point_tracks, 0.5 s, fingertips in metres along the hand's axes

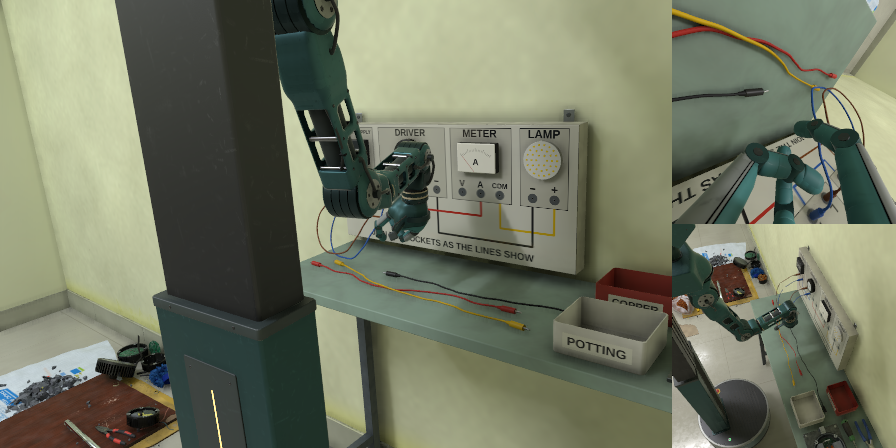R 140 34 1399, -26 54 80, -45 -80 39, 33, tips 0 30 107, 19 11 153, -19 11 152. Base. Camera 1357, -9 -96 -26
0: (409.9, 209.8, 1.303)
1: (397.3, 245.7, 1.389)
2: (386.7, 228.4, 1.409)
3 thumb: (0.000, 0.030, 0.107)
4 index: (0.019, 0.011, 0.153)
5 middle: (-0.019, 0.011, 0.152)
base: (0.000, 0.000, 0.000)

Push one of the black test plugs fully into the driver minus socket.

0: (430.4, 225.3, 1.319)
1: (408.3, 262.3, 1.390)
2: (395.1, 245.7, 1.404)
4 index: (0.020, 0.011, 0.153)
